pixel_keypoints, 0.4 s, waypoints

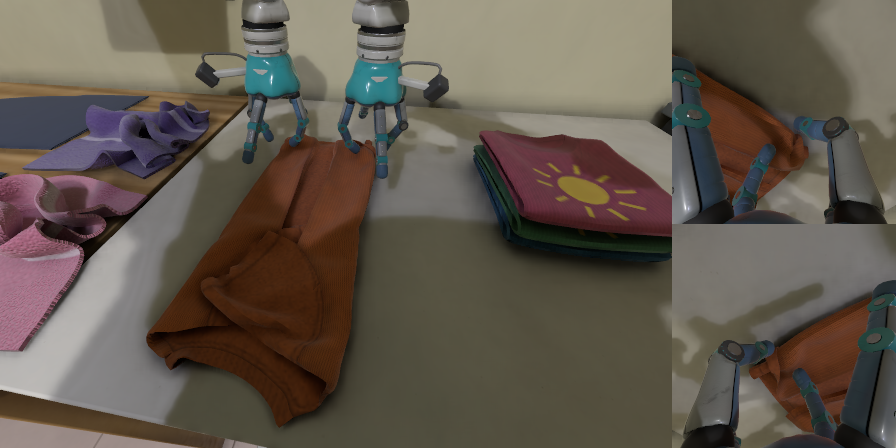R 57 -131 421, 1 70 72, -100 5 -4, 32, tips 0 -23 123, 96 0 108, 0 23 123, -97 0 108. L -96 -152 442, -1 70 72, -94 -26 23, 31, tips 0 23 123, 96 0 108, 0 -22 123, -93 0 112. Base. Head 9 46. Camera 243, 0 -70 -72

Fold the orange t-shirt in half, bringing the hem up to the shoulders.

R539278533548392527516395527t500500500i500500500m500500500r500500500 L436267532434376527462384524t500500500i500500500m500500500r497500497
